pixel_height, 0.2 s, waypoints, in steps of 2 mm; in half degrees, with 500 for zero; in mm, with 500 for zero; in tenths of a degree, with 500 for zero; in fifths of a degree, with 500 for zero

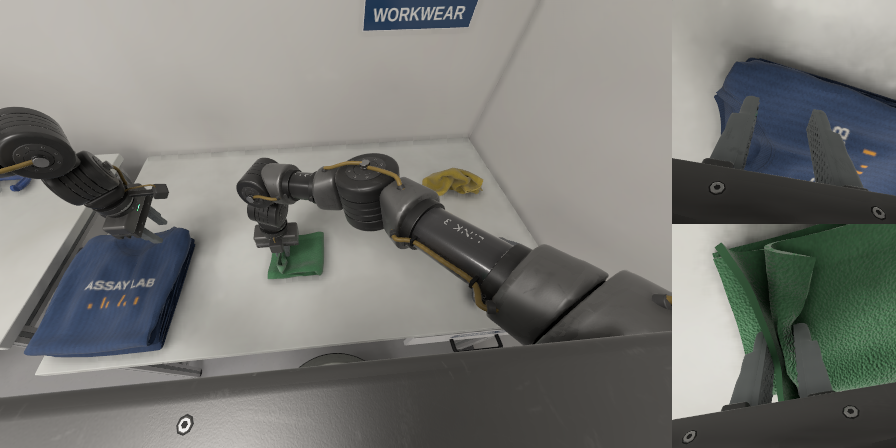R -160 653 353, -2 100 0, 100 2 9, 17. L -443 510 337, -1 99 14, 9 14 -99, 40. Base. Head -5 55. Camera 1451, 0 82 57, 100 0 0

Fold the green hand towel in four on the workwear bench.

R279251399499500506530 L157229471 B500500500 E501500
